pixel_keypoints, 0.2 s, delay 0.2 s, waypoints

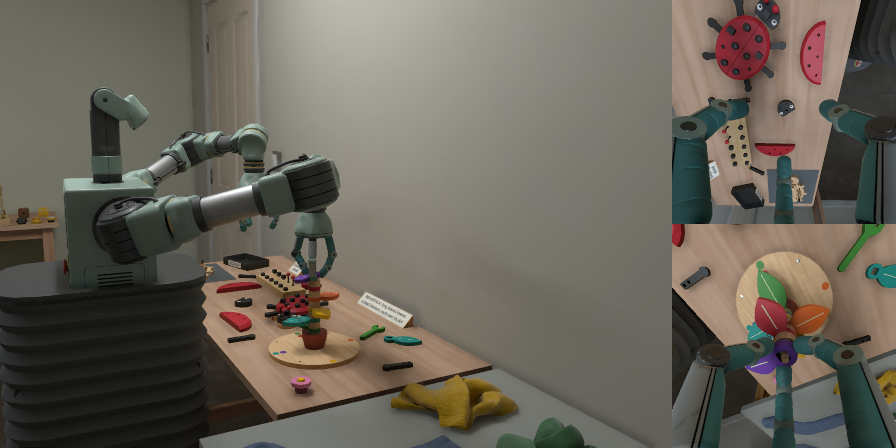R -53 117 1420, 0 99 17, 85 9 -52, 24, tips 0 -20 145, 17 10 146, -18 10 146. L -231 1 1694, 0 99 17, -53 14 -84, 81, tips 0 48 147, 42 -24 146, -42 -24 147. Base. Camera 549, 1 -99 -17

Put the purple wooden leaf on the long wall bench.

R475475488471548485481551490t500509496i485493493m514492493 L418437500406503498431495502t500500500i500500500m500500500 B500500500
